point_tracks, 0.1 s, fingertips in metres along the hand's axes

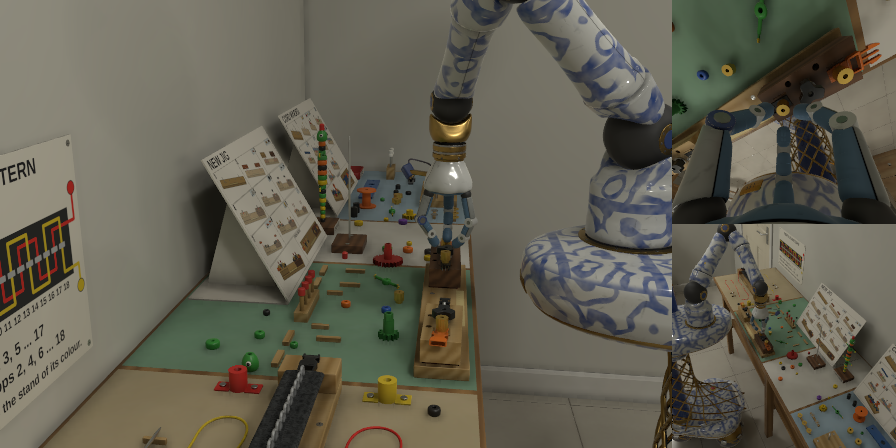R 204 26 1343, 1 96 28, 95 -9 31, 27, tips 0 -22 146, 17 11 146, -19 10 146. Base. Camera 503, -1 -96 -27
0: (447.4, 173.6, 1.310)
1: (433.6, 238.4, 1.336)
2: (456.4, 235.8, 1.350)
3 thumb: (0.000, -0.022, 0.146)
4 index: (0.017, 0.011, 0.146)
5 middle: (-0.019, 0.010, 0.146)
base: (0.000, 0.000, 0.000)

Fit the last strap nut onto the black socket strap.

0: (443.9, 171.1, 1.304)
1: (430.5, 236.8, 1.326)
2: (452.6, 233.1, 1.348)
4 index: (0.019, 0.012, 0.146)
5 middle: (-0.020, 0.011, 0.147)
